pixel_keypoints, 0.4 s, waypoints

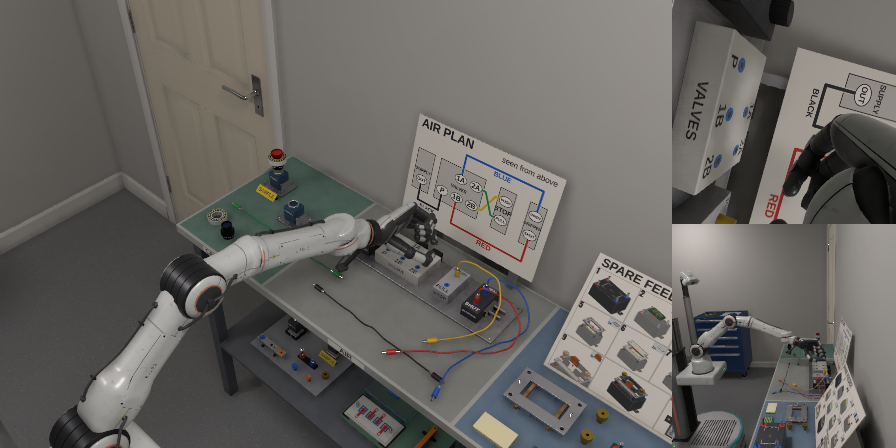R 259 65 1712, 89 44 12, 23 -65 72, 14, tips 25 41 155, 25 92 157, 9 62 106, -14 57 94, -30 56 84. Base. Camera 1307, -1 -75 -66

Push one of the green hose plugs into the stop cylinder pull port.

R513466519541518536543506536t500499500i500501499m500500500r500500499l500500500 B500500500
